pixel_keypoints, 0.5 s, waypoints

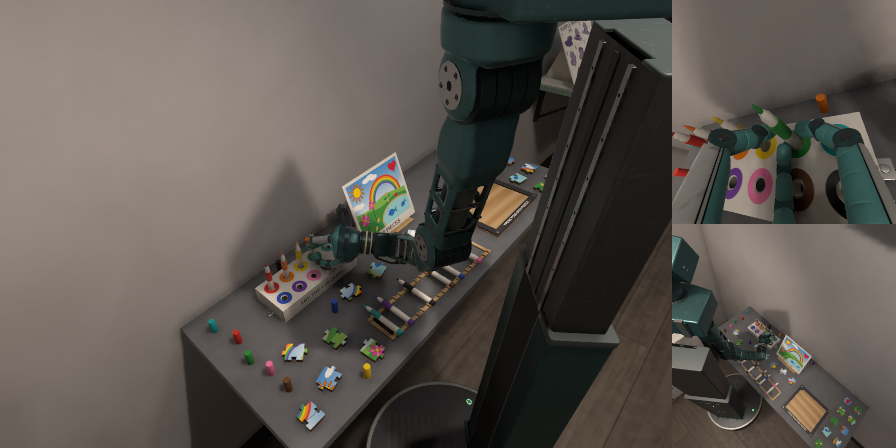R -59 71 1167, -77 18 62, 63 38 68, 24, tips 0 -19 152, 21 12 152, -15 9 152. Base. Camera 873, -7 -77 -64

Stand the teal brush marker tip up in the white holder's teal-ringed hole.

R515515478473520476487531482t500495501i502501500m493504501 B500500500
